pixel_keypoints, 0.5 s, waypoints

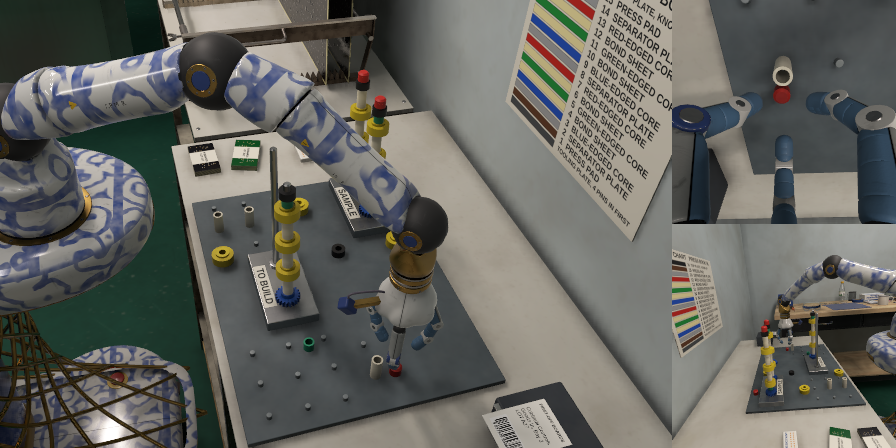R 96 188 1049, -5 74 67, 27 -63 73, 44, tips 0 -30 147, 26 15 146, -26 15 146. Base. Camera 913, 4 -74 -67

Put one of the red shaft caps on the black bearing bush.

R569615511557713512564670508t500503500i498499500m502499500
